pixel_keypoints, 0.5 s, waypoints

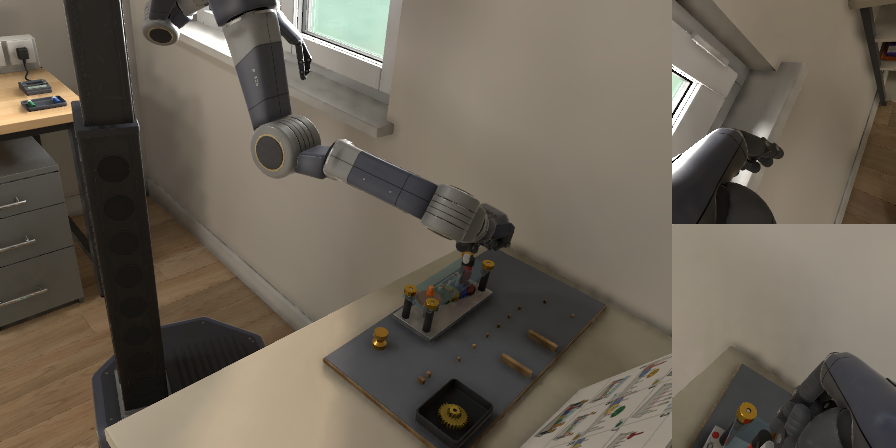R 253 46 1017, 9 65 75, 70 -58 42, 0, tips 21 45 80, 17 48 125, 6 43 74, -10 40 66, -23 39 60. L -139 -389 1404, -25 83 50, -97 -18 -19, 96, tips 15 12 123, 21 -106 124, 4 -106 125, -13 -107 122, -28 -104 102. Base. Camera 671, 8 -85 -53

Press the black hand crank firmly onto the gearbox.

R642478506632548506638538506t500500500i500500500m500500500r500500500l500500501 L454196500 B500500500
